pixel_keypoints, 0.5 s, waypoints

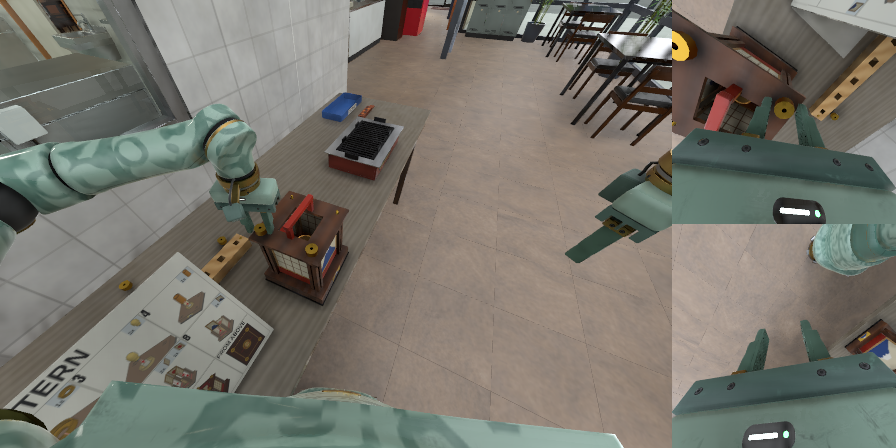R 390 35 344, 1 64 77, -90 34 -27, 46. L -168 7 495, 0 65 76, -100 -5 4, 34. Base. Camera 1418, 0 -64 -77

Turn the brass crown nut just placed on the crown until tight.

R842444501 L407440501414515469432492532 B500500500
